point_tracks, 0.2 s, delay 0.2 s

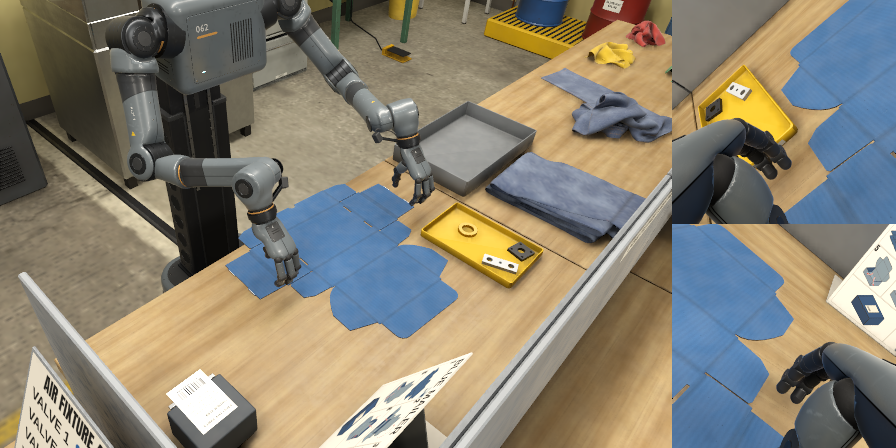R -135 95 1276, -19 64 75, 65 65 -39, 59, tips 17 9 124, 27 84 125, 6 85 125, -16 85 121. L 195 -91 1517, -19 64 74, -65 -65 39, 59, tips 17 -9 124, 27 -84 125, 6 -85 125, -16 -86 121. Base. Camera 1804, 5 -76 -65
0: (283.7, 231.6, 1.186)
1: (267.5, 252.2, 1.291)
2: (288.1, 275.1, 1.260)
3: (0.017, 0.009, 0.124)
4: (0.027, 0.084, 0.125)
5: (0.006, 0.085, 0.125)
6: (-0.016, 0.085, 0.121)
10: (417.7, 159.4, 1.428)
11: (394.9, 181.8, 1.533)
12: (414.8, 199.5, 1.502)
13: (0.017, -0.009, 0.124)
14: (0.027, -0.084, 0.125)
15: (0.006, -0.085, 0.125)
16: (-0.016, -0.086, 0.121)
base: (0.000, 0.000, 0.000)

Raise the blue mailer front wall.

0: (280.2, 245.3, 1.210)
1: (264.5, 264.3, 1.315)
2: (284.8, 287.2, 1.284)
3: (0.017, 0.008, 0.124)
4: (0.027, 0.085, 0.125)
10: (413.1, 170.8, 1.452)
11: (390.9, 192.0, 1.557)
12: (410.4, 209.7, 1.526)
14: (0.027, -0.085, 0.125)
15: (0.006, -0.086, 0.125)
16: (-0.016, -0.085, 0.121)
